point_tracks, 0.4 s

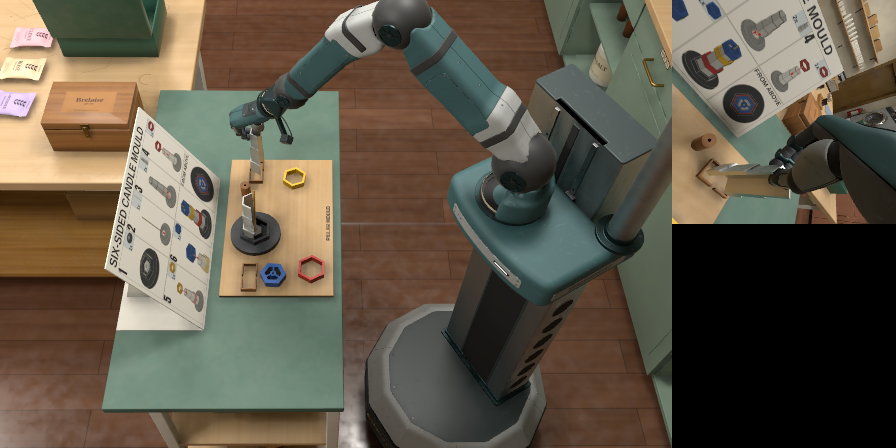R -200 -214 1671, 3 28 96, -100 -8 5, 0, tips 15 40 125, 24 55 126, 7 55 125. Base. Camera 1418, 2 -57 -82
0: (242.6, 110.8, 1.555)
1: (254.7, 132.8, 1.670)
2: (246.3, 132.2, 1.671)
3: (0.015, 0.040, 0.125)
4: (0.024, 0.055, 0.126)
5: (0.007, 0.055, 0.125)
base: (0.000, 0.000, 0.000)

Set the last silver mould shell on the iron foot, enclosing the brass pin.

0: (243.9, 93.9, 1.553)
1: (259.5, 131.0, 1.649)
2: (251.9, 129.0, 1.655)
3: (0.016, 0.047, 0.123)
4: (0.023, 0.051, 0.125)
5: (0.007, 0.054, 0.125)
